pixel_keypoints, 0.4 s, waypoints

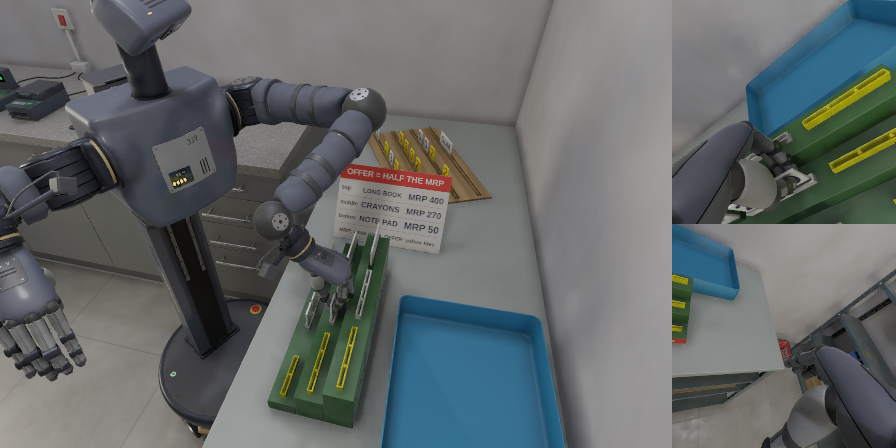R -386 153 573, 1 76 65, 61 51 -60, 96, tips 15 -12 123, 21 106 124, 4 106 125, -13 107 122, -28 104 102. L -6 162 831, 4 77 64, -98 -8 17, 0, tips 14 -39 124, 23 -53 125, 7 -54 125, -10 -43 55, -22 -41 51. Base. Camera 1641, -1 -76 -66

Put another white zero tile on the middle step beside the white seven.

R186574500t500500500 L493557504491618504501619504t501487496i498507497m499506497r500500500l500500500 B500500500
